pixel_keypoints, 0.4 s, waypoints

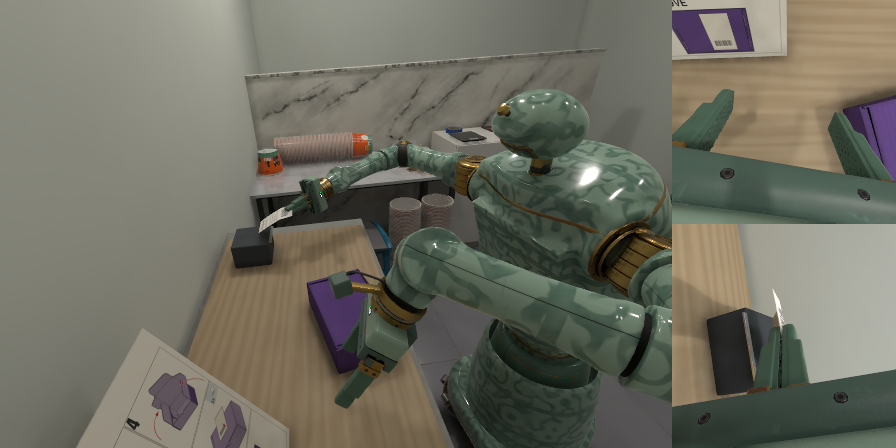R -139 -43 971, -72 50 -49, -26 -84 -48, 0. L 18 213 476, -46 80 38, 12 -36 92, 90. Base. Camera 567, -6 -88 -47

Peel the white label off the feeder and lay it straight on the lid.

R483444487454477485452468485 L554628500 B500500500
